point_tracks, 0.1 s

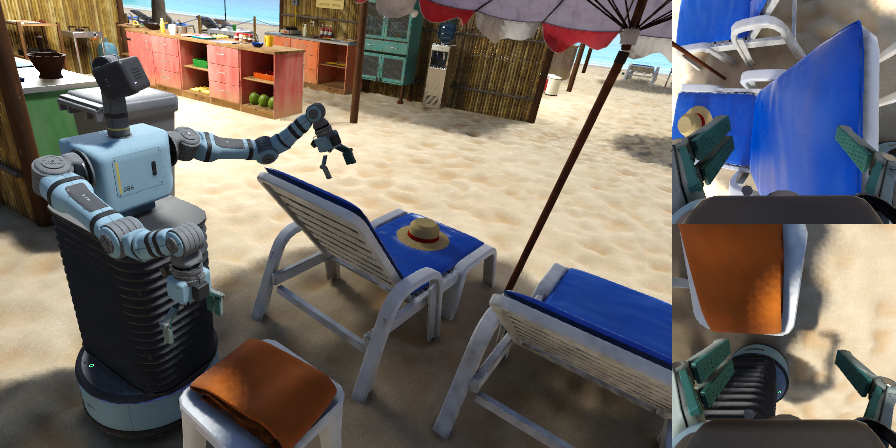R -331 237 1014, -7 89 46, -55 35 -76, 120. L 18 -197 1624, 39 87 31, -62 49 -61, 120. Camera 1473, 7 -89 -46
0: (188.2, 282.4, 0.959)
1: (215.2, 310.0, 1.067)
2: (167.1, 341.7, 0.961)
10: (327.1, 140.3, 1.588)
11: (328.0, 178.2, 1.582)
12: (351.2, 162.4, 1.667)

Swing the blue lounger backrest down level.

0: (188.3, 282.7, 0.960)
1: (215.2, 310.2, 1.068)
2: (167.1, 341.9, 0.961)
10: (327.6, 143.6, 1.593)
11: (331.1, 179.2, 1.601)
12: (347.7, 168.0, 1.662)
